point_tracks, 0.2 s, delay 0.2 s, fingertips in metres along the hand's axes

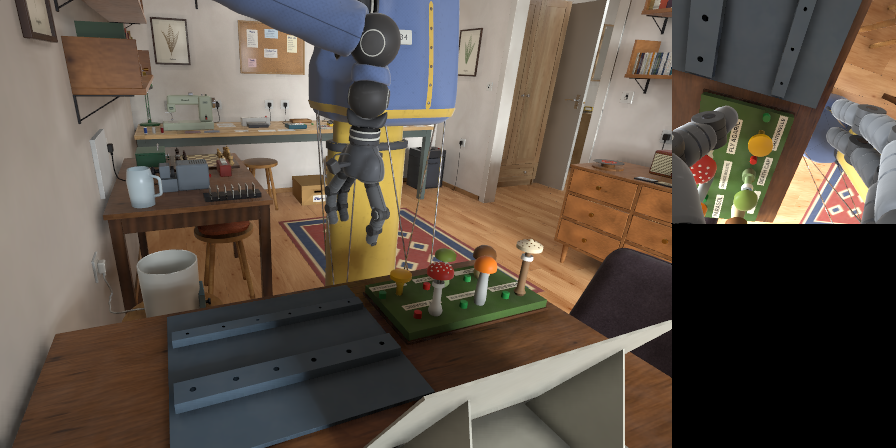R 40 0 864, -8 89 45, -59 -40 70, 90, tips 0 -57 177, 15 55 178, -15 55 178. Base. Camera 1293, 3 -93 -36
0: (359.6, 169.9, 0.811)
1: (370.4, 234.0, 0.826)
2: (338.5, 213.3, 0.903)
3 thumb: (0.000, -0.057, 0.177)
4 index: (0.015, 0.055, 0.178)
5 middle: (-0.015, 0.055, 0.178)
base: (0.000, 0.000, 0.000)

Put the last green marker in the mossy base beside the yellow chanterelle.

0: (346.1, 171.0, 0.799)
1: (356.9, 236.1, 0.814)
2: (325.7, 214.7, 0.891)
3 thumb: (0.000, -0.056, 0.177)
